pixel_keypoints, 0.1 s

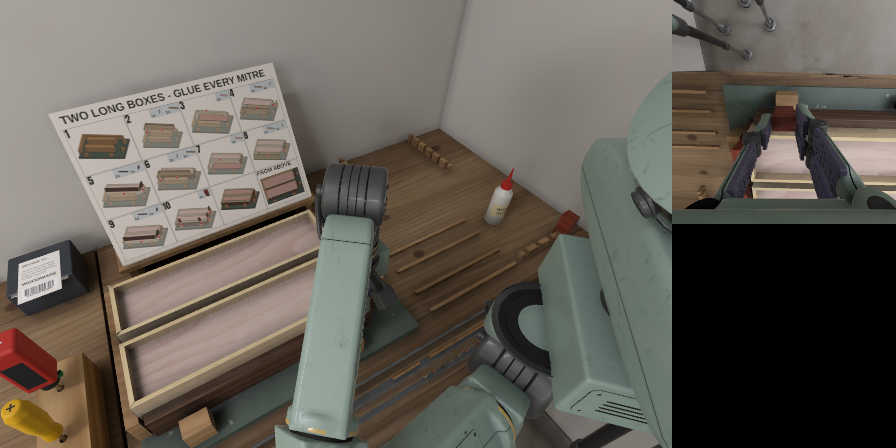R 28 137 608, 2 70 72, -86 38 -34, 29. Base. Camera 693, -1 -70 -71

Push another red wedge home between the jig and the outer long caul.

R515558497522619493504634501 B500500500
